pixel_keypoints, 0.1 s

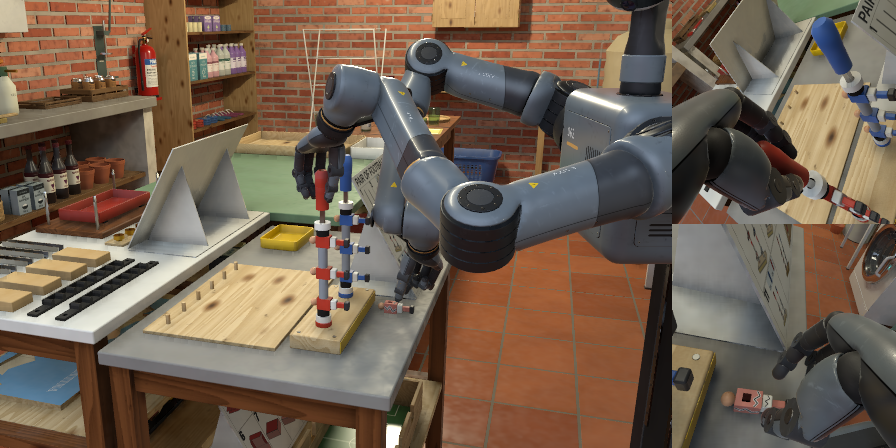R 144 142 1399, -33 87 36, 55 -14 82, 16, tips 17 24 123, 26 69 125, 6 44 74, -13 40 66. L -21 -58 1216, -1 95 31, 54 27 -80, 15, tips 17 -32 123, 25 -63 124, 6 -65 124, -14 -59 121. Base. Camera 586, 0 -96 -29

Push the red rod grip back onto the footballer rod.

R589526500565602502571597498t500500500i500500500m500500500r500500500 L488350499490450504484446494t501485495i500509497m500507497r500501500 B500500500
